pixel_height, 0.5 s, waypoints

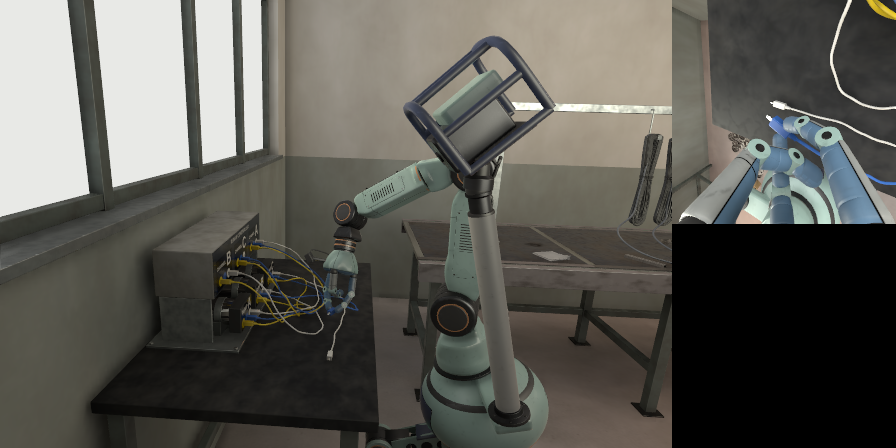R 7 480 1027, -16 91 -39, 41 42 81, 19, tips 0 28 102, 11 1 148, -12 1 148. Base. Camera 599, 1 24 97, 100 -3 0

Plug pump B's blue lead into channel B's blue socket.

R308281178496542498485t500500500i482499492m519498491 B500500500
